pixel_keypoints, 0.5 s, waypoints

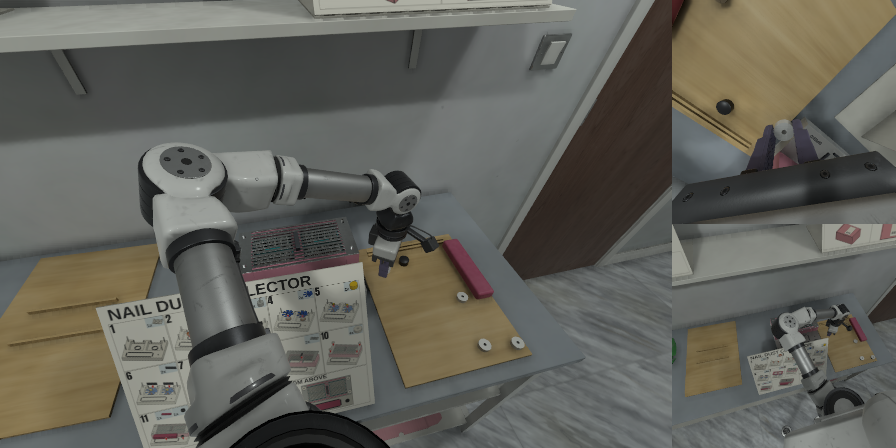R 118 103 716, 0 72 69, -39 64 -67, 25. Base. Camera 673, 0 -72 -70

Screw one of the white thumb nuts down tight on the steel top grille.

R534469521529517516530533523 B500500500
